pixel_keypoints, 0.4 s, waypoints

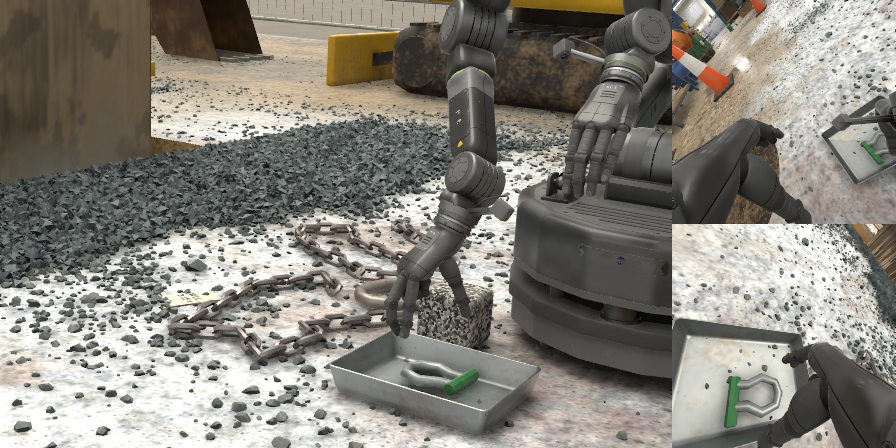R 148 145 1549, 13 96 25, -91 22 -37, 96, tips 15 -10 124, 24 102 126, 6 105 126, -10 40 66, -21 39 59. L 351 -62 1424, -5 97 25, 55 -18 81, 96, tips 15 12 123, 21 -106 124, 4 -106 125, -13 -107 122, -28 -104 102. Camera 621, 5 -97 -25

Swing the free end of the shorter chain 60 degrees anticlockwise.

R576483521627584500558608519t500497500i500504499m500501500r500500500l500500500 L757305500762424500733442500
